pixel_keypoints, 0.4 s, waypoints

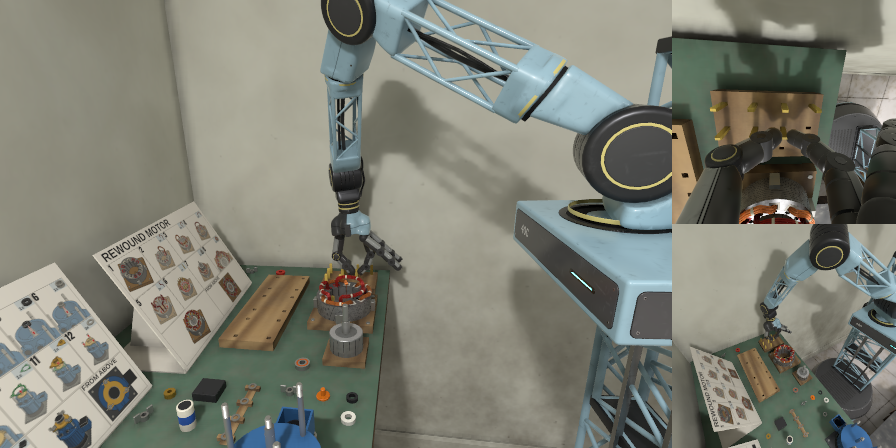R 59 130 1167, 12 95 29, 98 -6 -21, 4, tips 0 -14 176, 30 124 158, 0 13 178, -30 125 157. Base. Camera 1292, -4 -95 -30

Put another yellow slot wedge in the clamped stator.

R514489490516547489521547491t500513494i500487510m500479490r500486511 B500500500
